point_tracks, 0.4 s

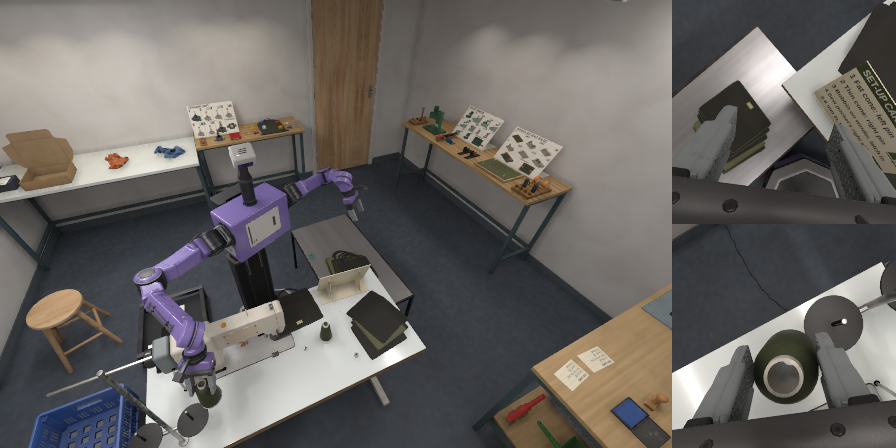R -429 533 944, 4 96 28, -99 7 -9, 55. L 116 -54 1563, 38 80 46, -41 59 -69, 80. Base. Camera 1359, 1 -75 -66
0: (195.2, 357.6, 0.910)
1: (213.8, 386.9, 0.947)
2: (189.9, 389.8, 0.940)
10: (348.8, 193.9, 1.508)
11: (353.3, 218.4, 1.529)
12: (360.1, 207.7, 1.598)
base: (0.000, 0.000, 0.000)

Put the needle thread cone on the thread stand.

0: (166.8, 368.8, 0.872)
1: (182.7, 401.0, 0.905)
2: (161.9, 400.5, 0.906)
10: (348.9, 193.9, 1.508)
11: (353.4, 218.4, 1.529)
12: (360.1, 207.7, 1.598)
